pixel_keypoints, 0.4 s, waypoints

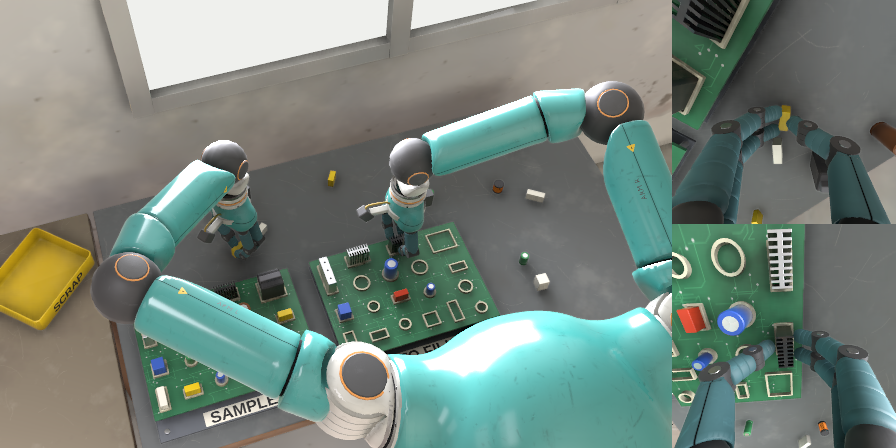R 113 29 1481, -2 53 85, -32 -81 50, 20, tips 0 -18 145, 12 18 146, -12 19 147. L -176 37 1502, -1 57 82, -81 -48 33, 5, tips 0 11 145, 12 -10 146, -12 -11 146. Base. Camera 1289, 1 -56 -83

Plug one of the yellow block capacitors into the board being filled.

R568445488567520487557489489t500499501i500500500m500500500 L395471500398525499406533501t500473485i500522488m500521489
